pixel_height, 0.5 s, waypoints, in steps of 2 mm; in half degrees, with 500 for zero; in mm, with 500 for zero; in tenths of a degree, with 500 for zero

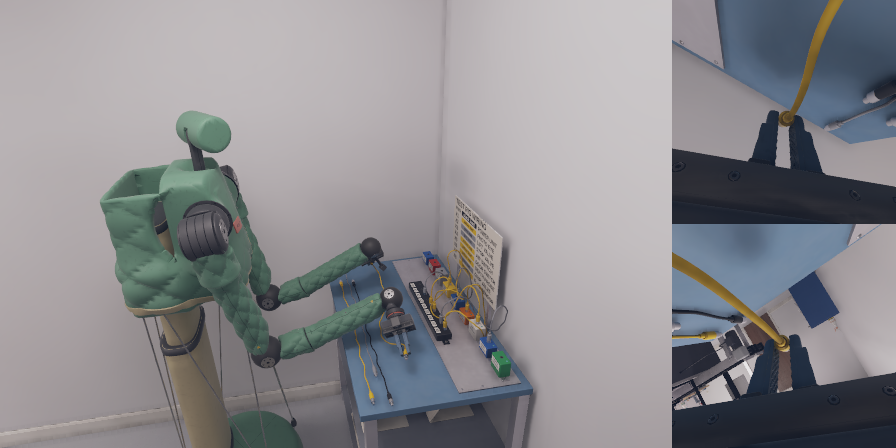R 164 1037 1157, 12 42 -90, 95 -32 -2, 14. L 90 1035 1772, 2 73 68, -93 27 -27, 14. Base. Camera 1135, -3 42 91, 100 7 0

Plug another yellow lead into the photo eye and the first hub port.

R404334066514504439486 L374252069480485471486 B500500500
